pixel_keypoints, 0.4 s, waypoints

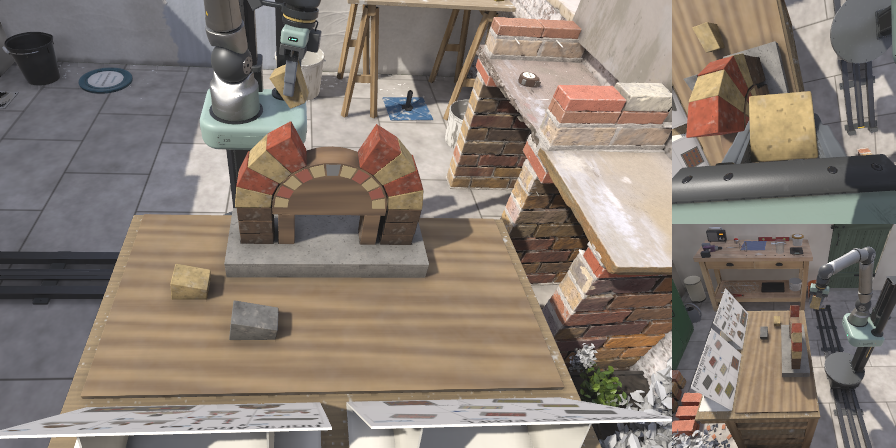R -92 -291 969, -17 78 60, 9 -59 80, 56. Base. Camera 858, 7 -71 -70

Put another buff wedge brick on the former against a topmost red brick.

R496214411477315427478292418 B500500500
